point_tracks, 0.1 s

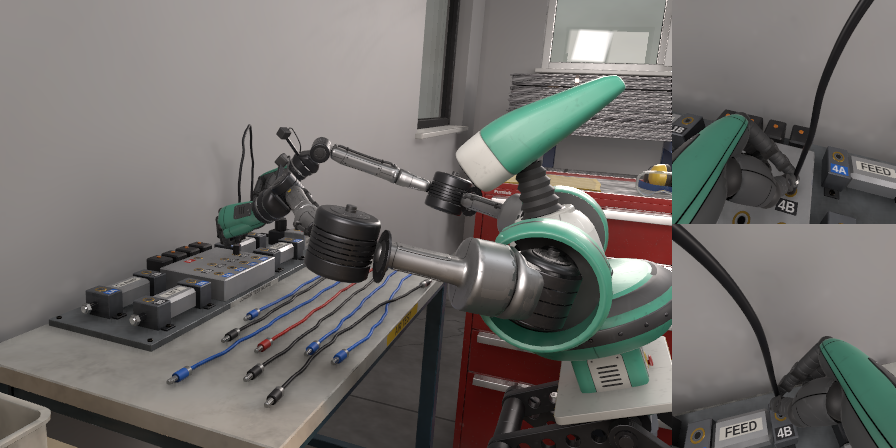R -206 -42 1502, -50 84 -23, -60 -14 79, 0, tips 15 39 125, 16 55 127, 6 46 62, -11 43 56, -22 42 50. L -219 29 1302, -16 57 81, 99 8 14, 0, tips 13 -40 124, 17 -50 125, 6 -44 70, -9 -40 62, -21 -40 56. Base. Camera 413, 5 -98 -21
0: (277.8, 167.2, 1.529)
1: (254.9, 206.7, 1.494)
2: (251.0, 205.8, 1.510)
3: (0.015, 0.039, 0.125)
4: (0.016, 0.055, 0.127)
5: (0.006, 0.046, 0.062)
6: (-0.011, 0.043, 0.056)
7: (-0.022, 0.042, 0.050)
10: (235.6, 203.4, 1.205)
11: (238.7, 236.6, 1.303)
12: (229.4, 235.9, 1.300)
13: (0.013, -0.040, 0.124)
14: (0.017, -0.050, 0.125)
15: (0.006, -0.044, 0.070)
16: (-0.009, -0.040, 0.062)
17: (-0.021, -0.040, 0.056)
base: (0.000, 0.000, 0.000)

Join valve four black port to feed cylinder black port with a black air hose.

0: (277.8, 167.8, 1.531)
1: (254.9, 207.3, 1.496)
2: (251.0, 206.3, 1.511)
3: (0.016, 0.057, 0.119)
4: (0.019, 0.036, 0.119)
5: (0.006, 0.045, 0.062)
10: (236.2, 203.3, 1.207)
11: (239.4, 236.3, 1.306)
12: (230.1, 235.6, 1.303)
13: (0.016, -0.045, 0.122)
14: (0.018, -0.041, 0.122)
16: (-0.010, -0.040, 0.063)
